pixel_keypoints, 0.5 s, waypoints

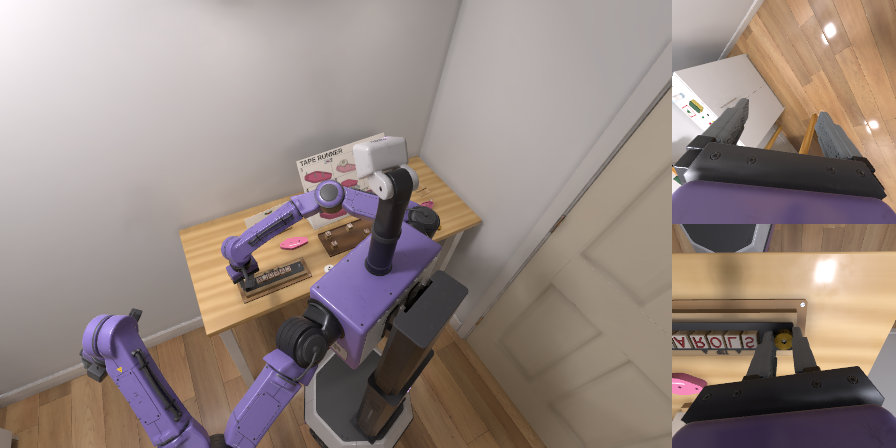R -317 215 1242, -3 65 76, -80 44 -41, 25. L -525 346 807, -44 62 65, 85 53 7, 94. Base. Camera 1142, 4 -65 -76

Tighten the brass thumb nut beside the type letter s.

R405560499414589491408586509 L276691500 B500500500
